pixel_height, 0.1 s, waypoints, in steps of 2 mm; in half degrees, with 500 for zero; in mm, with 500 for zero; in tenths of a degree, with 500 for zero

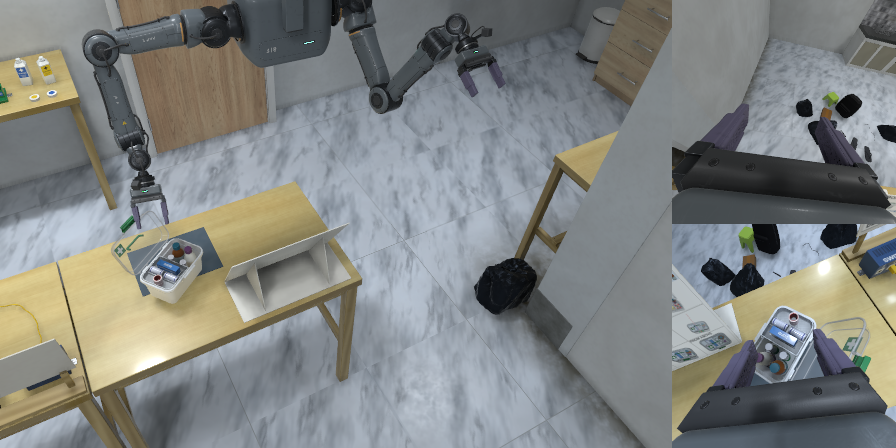R -558 1393 1245, 18 75 -63, -97 1 -26, 78. L 487 963 1437, 42 50 -76, -87 0 -48, 94. Base. Camera 2465, 2 74 67, 100 -3 0

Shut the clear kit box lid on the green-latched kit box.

R140205558497452498500 L486086751 B500500500
